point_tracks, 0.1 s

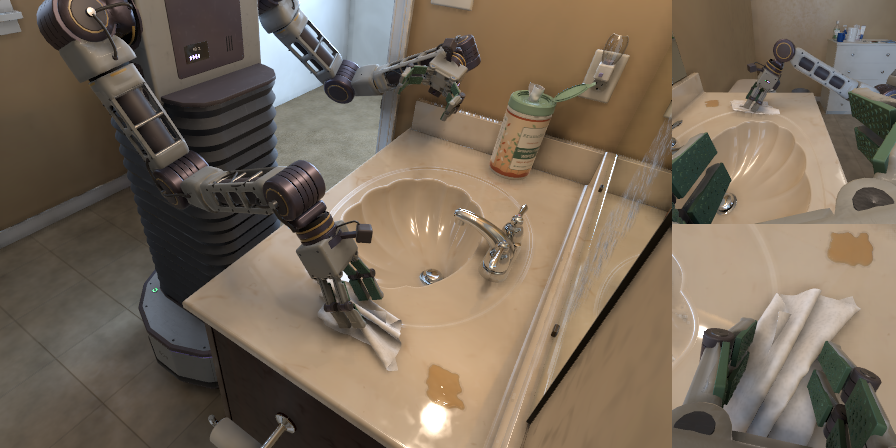R 40 140 721, 45 83 31, -47 52 -71, 61. L 198 -286 951, -56 65 -52, -81 -56 18, 112. Camera 1454, 5 -78 -62
0: (326.0, 247.4, 0.683)
1: (367.7, 289.2, 0.749)
2: (347.3, 320.2, 0.692)
10: (444.0, 73.4, 1.013)
11: (397.5, 83.3, 0.963)
12: (446.7, 112.5, 0.939)

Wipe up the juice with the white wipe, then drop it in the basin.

0: (326.0, 248.0, 0.684)
1: (366.8, 291.1, 0.747)
2: (348.9, 318.5, 0.697)
10: (443.9, 73.2, 1.013)
11: (397.5, 83.2, 0.963)
12: (446.7, 112.3, 0.939)
